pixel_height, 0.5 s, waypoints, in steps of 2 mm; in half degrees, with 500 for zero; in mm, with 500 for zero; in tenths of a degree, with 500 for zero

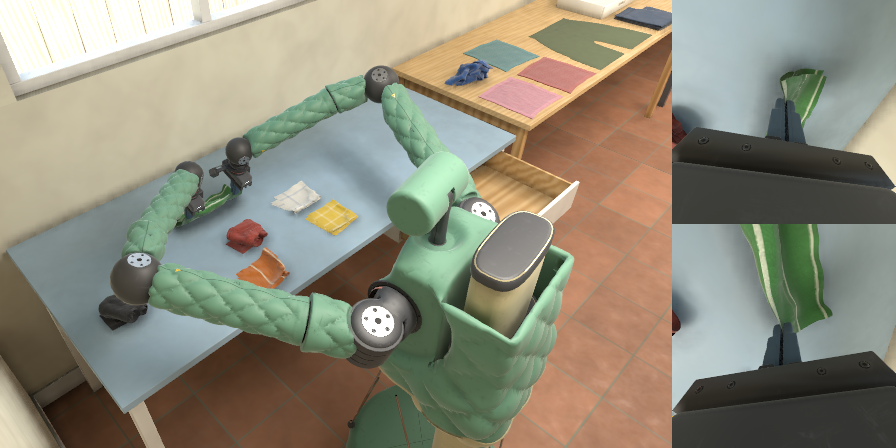R -366 1164 1511, -23 94 24, -65 -33 68, 2. L -502 1163 1382, -23 94 25, -65 -34 68, 2. Base. Camera 2031, -1 66 75, 100 1 0

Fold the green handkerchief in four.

R243204415517500516498 L198229415516500516498 B500500500
